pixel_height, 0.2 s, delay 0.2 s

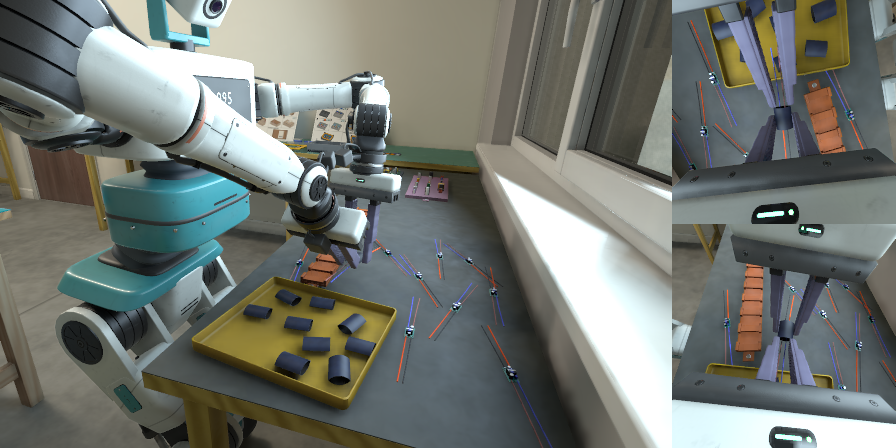R 32 298 630, 30 72 62, 90 0 -44, 17. L 53 306 671, -5 99 -9, -89 0 45, 30. Base. Camera 378, 1 34 94, 100 -3 0

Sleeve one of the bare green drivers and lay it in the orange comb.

R343252106500500500500 L356248072501512499497 B500500500
